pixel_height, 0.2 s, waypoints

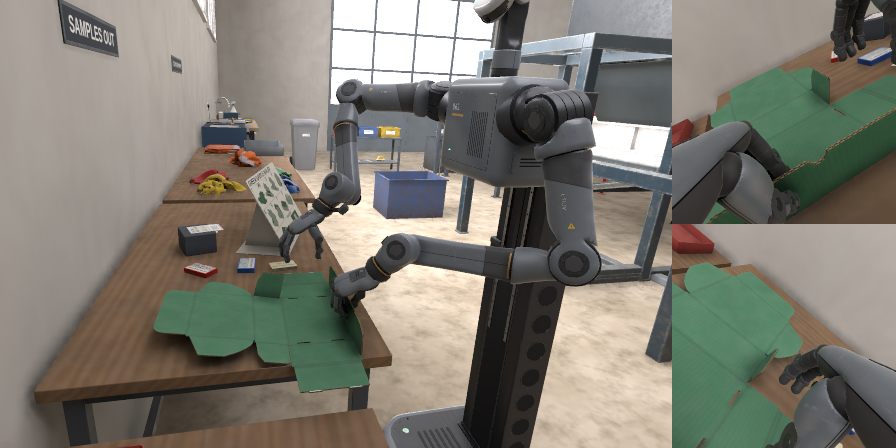R -78 449 1126, 2 100 0, -97 2 -23, 73, tips 17 2 123, 28 92 124, 6 92 125, -17 92 121. L 42 512 944, -6 96 26, 99 3 14, 0, tips 17 -33 122, 23 -47 123, 6 -47 122, -12 -46 120. Base. Camera 563, 1 30 95, 100 -4 0

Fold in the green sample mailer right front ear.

R315251118495496506495t500505500i500497500m500498500r500498500 L344310041499500499500t503479492i499512494m500503498r500501500 B500500500
